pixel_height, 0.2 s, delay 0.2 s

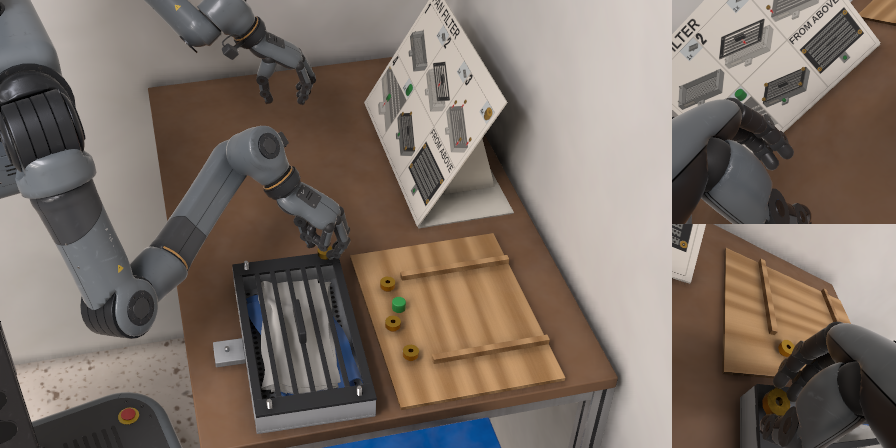R -37 1231 1349, 0 100 1, 94 0 -34, 26, tips 19 27 123, 26 72 124, 6 69 125, -14 43 57. L -110 1153 1693, -2 100 1, -99 -2 -11, 46, tips 17 -16 124, 26 -78 125, 6 -78 125, -15 -78 121. Base. Camera 1307, -1 66 75, 100 1 0

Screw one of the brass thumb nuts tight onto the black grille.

R318241078501394499508t498495500i500500500m500505498r500498508 L284095154500500500501t500501500i500500500m500500499r500500500 B500500501
